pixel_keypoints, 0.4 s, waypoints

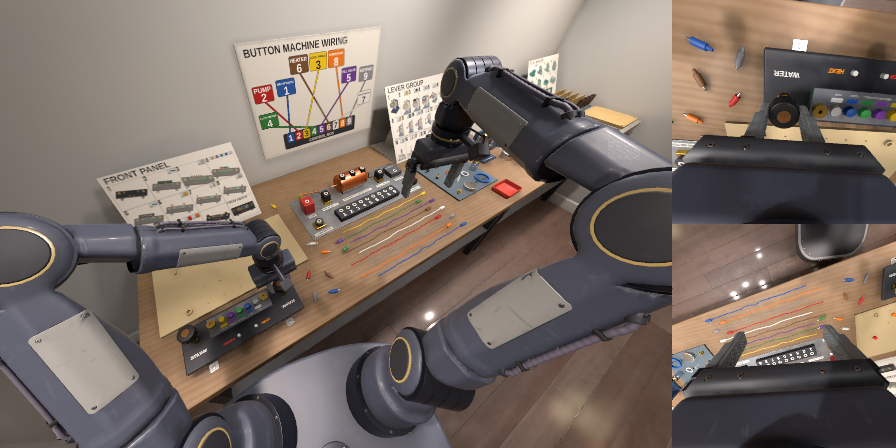R 222 -91 541, 0 66 75, -95 23 -20, 110. L -165 178 661, 0 65 76, -85 40 -35, 41. Base. Camera 705, 0 -66 -75

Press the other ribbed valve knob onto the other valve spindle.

R608373499 L436562517436598518452586512 B500500500
